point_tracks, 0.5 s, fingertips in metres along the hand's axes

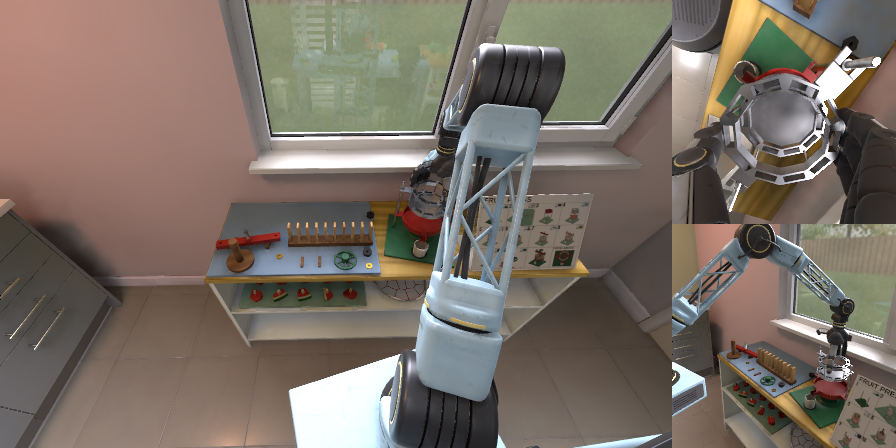R 368 -123 1056, -1 69 72, -40 -66 63, 145, tips 0 -88 176, 30 78 179, 0 80 178, -30 78 179. Camera 919, 0 -69 -72
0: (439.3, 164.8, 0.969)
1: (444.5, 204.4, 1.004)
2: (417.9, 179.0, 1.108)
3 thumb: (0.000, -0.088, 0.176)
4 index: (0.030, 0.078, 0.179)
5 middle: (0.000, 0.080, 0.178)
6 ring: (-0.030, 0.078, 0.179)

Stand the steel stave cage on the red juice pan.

0: (435.2, 177.4, 1.009)
1: (439.3, 213.8, 1.048)
2: (416.0, 190.7, 1.143)
3 thumb: (0.000, -0.064, 0.182)
4 index: (0.030, 0.064, 0.182)
5 middle: (0.000, 0.062, 0.181)
6 ring: (-0.030, 0.064, 0.181)
